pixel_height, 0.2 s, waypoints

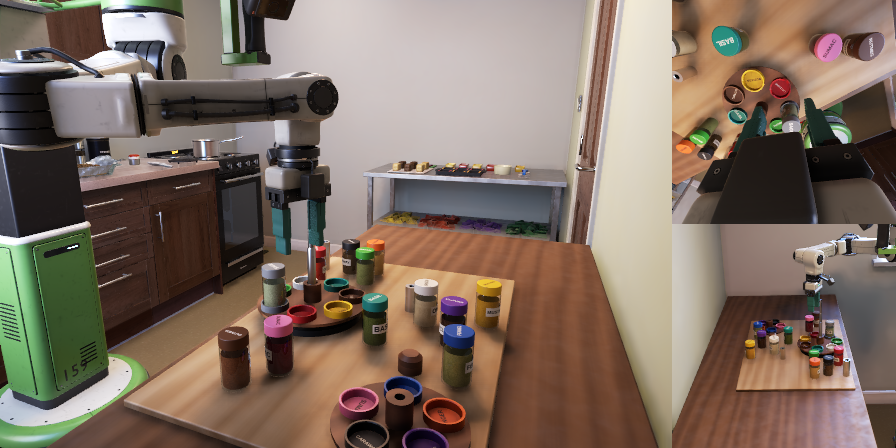R -60 203 703, 0 100 0, -74 0 -67, 56. Base. Camera 386, 0 24 97, 100 1 0

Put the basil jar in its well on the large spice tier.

R332245180500483500500 B500500500
